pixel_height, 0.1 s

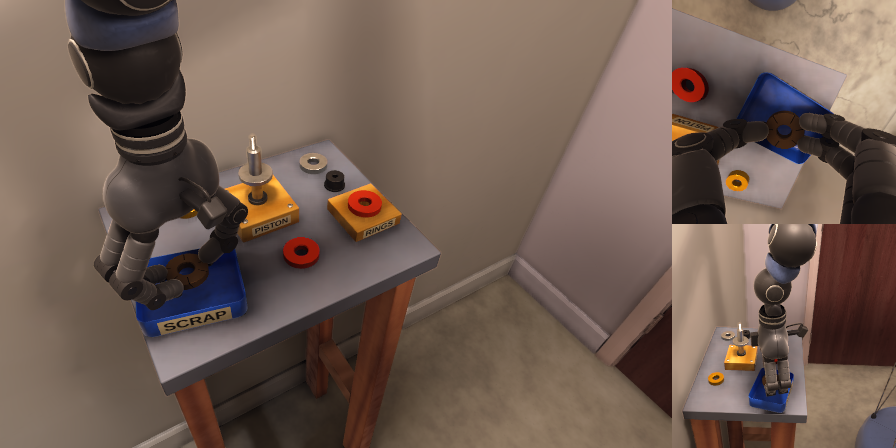R -150 429 347, 1 100 0, -69 0 -72, 35, tips 0 -30 160, 15 27 160, -15 28 160. Camera 476, 4 70 71, 100 -5 0

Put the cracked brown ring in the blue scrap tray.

R188279034500500500485t500518491i500486494m500485494
